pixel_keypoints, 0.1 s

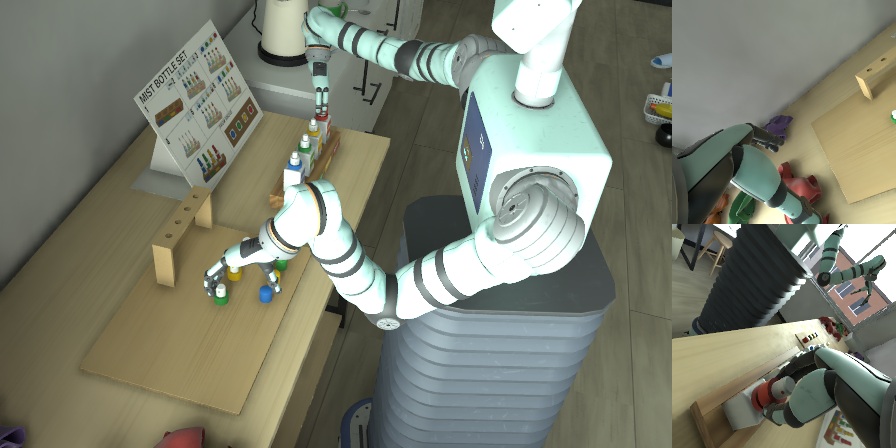R -39 -301 1840, -8 75 66, 3 66 -75, 25, tips 13 20 105, 20 59 105, 5 58 105. L -142 99 1119, -7 75 66, 100 4 6, 81, tips 13 10 103, 18 -89 104, 3 -89 105. Base. Camera 1926, 7 -75 -66

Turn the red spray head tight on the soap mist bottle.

R487261500484318498484330502t500499500i500500500m500495500 L408508500441595500376592500 B500500500
